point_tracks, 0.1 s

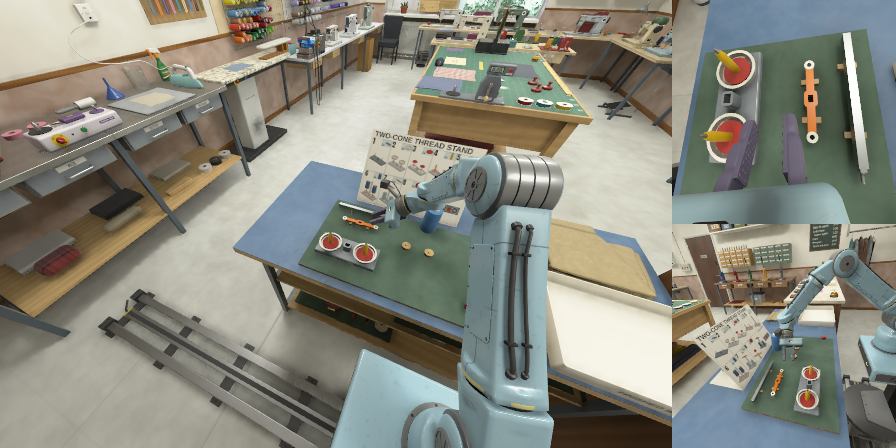R 138 -30 781, -76 28 58, 25 -70 67, 27. Base. Head 23 48. Camera 676, 0 -67 -74
0: (407.2, 202.7, 0.711)
1: (373.6, 219.0, 0.765)
2: (375.4, 209.8, 0.796)
base: (0.000, 0.000, 0.000)
head: (0.404, 0.833)

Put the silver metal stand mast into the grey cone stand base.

0: (398.7, 192.8, 0.752)
1: (370.0, 210.8, 0.818)
2: (372.8, 202.5, 0.850)
